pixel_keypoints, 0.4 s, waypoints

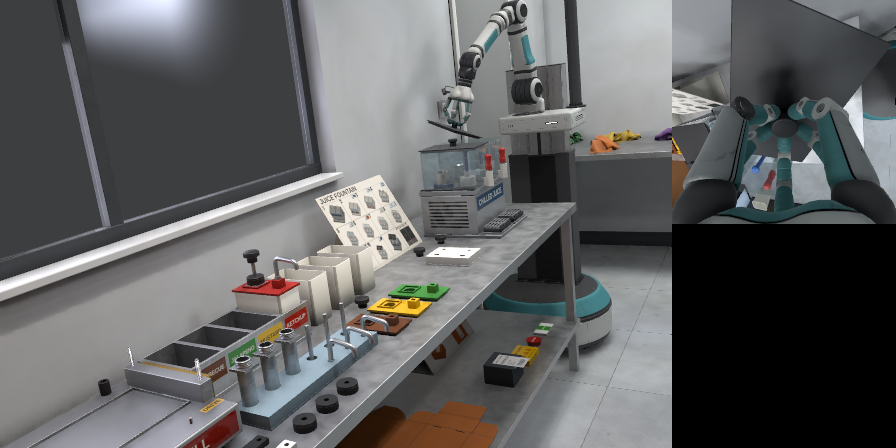R 502 -427 2635, -20 96 17, 96 23 -18, 27, tips 0 -21 145, 21 -7 145, 13 18 145, -12 18 145, -20 -6 145. Base. Camera 616, -14 -97 -21

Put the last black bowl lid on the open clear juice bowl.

R624302451621348450629348455t500516491i477508485m485481485r514480485l520508487 B500500500
